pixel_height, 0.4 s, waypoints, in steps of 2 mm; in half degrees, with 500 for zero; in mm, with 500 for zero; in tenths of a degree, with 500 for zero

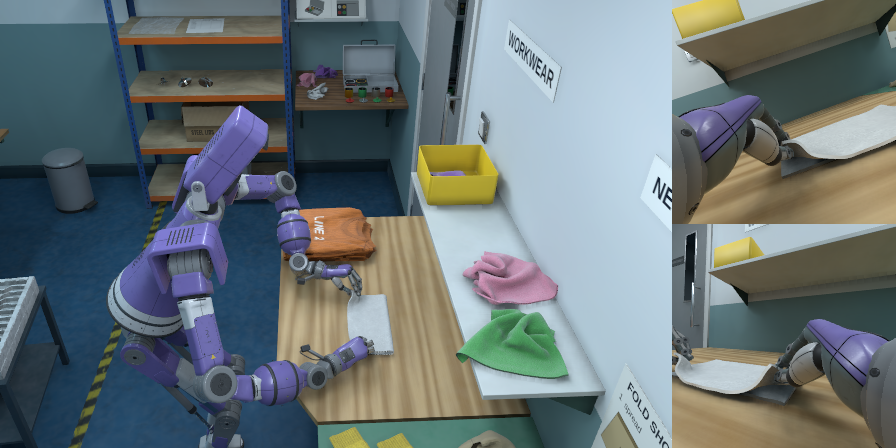R 96 1323 1304, 43 53 73, 75 -66 4, 0, tips 15 38 125, 22 51 126, 4 49 125, -12 47 121. L 80 1323 1541, 63 71 -31, -76 65 -4, 0, tips 15 -37 125, 21 -51 126, 4 -49 125, -12 -47 122. Base. Camera 2141, 0 56 83, 100 -1 0

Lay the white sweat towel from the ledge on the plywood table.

R364341412500499500500t506544475i495474485m502487493r500500500 L356291411t506458476i497526486m501512493r500500500 B499500500
